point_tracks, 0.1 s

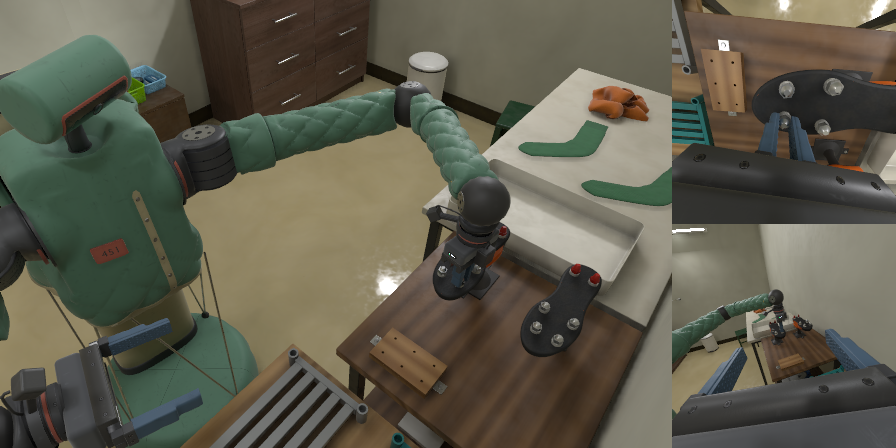R -195 168 574, 85 -31 43, 52 53 -66, 110. L 258 110 974, -1 72 69, 77 -44 47, 15. Camera 928, 1 -72 -70
0: (65.8, 407.7, 0.523)
1: (159.2, 324.9, 0.617)
2: (191.2, 403.1, 0.531)
10: (472.1, 235.6, 0.891)
11: (465.4, 272.2, 0.982)
12: (454.5, 280.6, 0.966)

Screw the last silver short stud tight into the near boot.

0: (65.8, 407.8, 0.523)
1: (159.1, 324.9, 0.617)
2: (191.1, 403.1, 0.531)
10: (471.9, 235.6, 0.891)
11: (464.5, 273.6, 0.979)
12: (455.0, 279.2, 0.969)
